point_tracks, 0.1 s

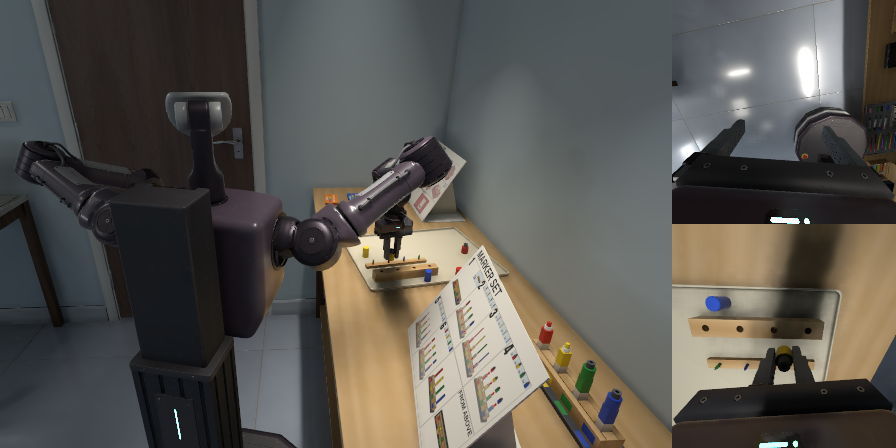R 176 98 1324, -3 91 41, -94 12 -33, 23. L -588 127 1389, -2 91 41, 98 9 -15, 110. Base. Camera 706, 2 -91 -41
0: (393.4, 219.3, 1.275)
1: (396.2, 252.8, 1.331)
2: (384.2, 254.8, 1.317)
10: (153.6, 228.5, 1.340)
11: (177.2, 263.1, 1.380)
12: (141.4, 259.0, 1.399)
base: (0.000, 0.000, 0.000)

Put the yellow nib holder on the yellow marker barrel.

0: (406.8, 218.9, 1.246)
1: (407.3, 252.9, 1.303)
2: (398.8, 255.5, 1.287)
10: (153.8, 228.5, 1.340)
11: (177.3, 263.0, 1.380)
12: (141.5, 258.9, 1.399)
